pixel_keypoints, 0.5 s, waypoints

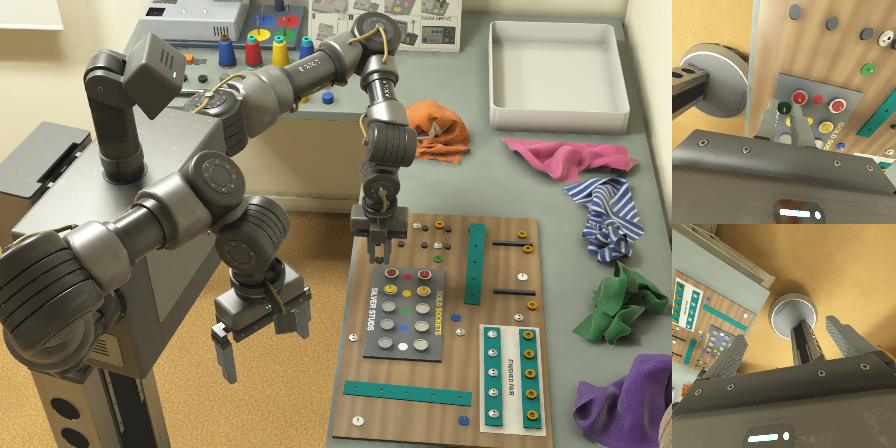R -93 169 1319, 3 75 66, -77 44 -46, 110. L 89 67 2006, 3 75 66, 99 5 -10, 19. Base. Camera 1452, -3 -75 -66

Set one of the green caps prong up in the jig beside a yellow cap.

R423591500 L551528468559595469542595468 B500500500
